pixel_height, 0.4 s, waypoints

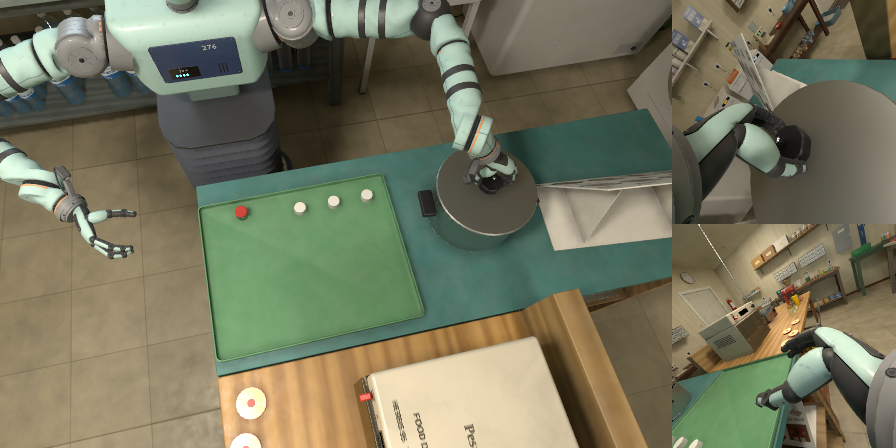R -412 899 359, 96 27 8, 8 1 -100, 66, tips 13 0 104, 18 78 106, 3 79 105. L 390 919 502, 0 100 0, -100 0 1, 46, tips 13 -10 105, 17 -69 105, 3 -68 105. Base. Camera 1085, 3 92 39, 100 -3 0

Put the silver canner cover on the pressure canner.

R128230186500500500499t500500500i500501500m500500500 L488182159499500500485t502466490i500523495m501514497 B500500500
